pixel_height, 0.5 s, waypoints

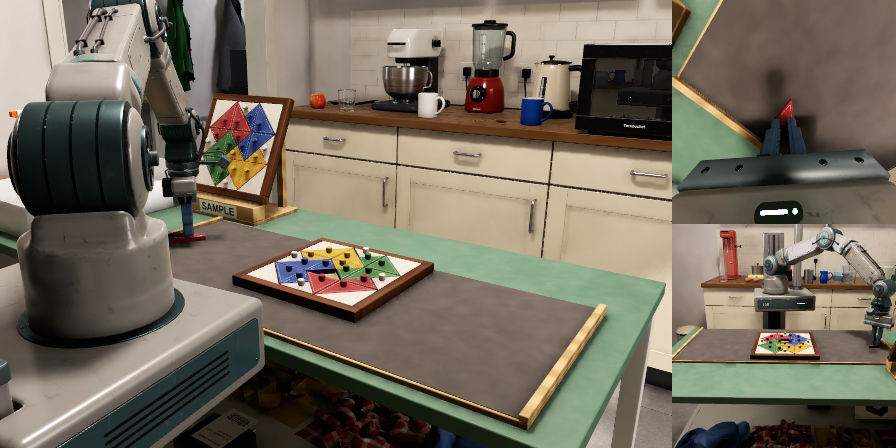R -319 388 1236, 1 100 0, 22 0 -98, 10. Base. Camera 423, 0 29 96, 100 0 0

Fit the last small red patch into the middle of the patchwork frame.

R198213075499510501490 B500500500
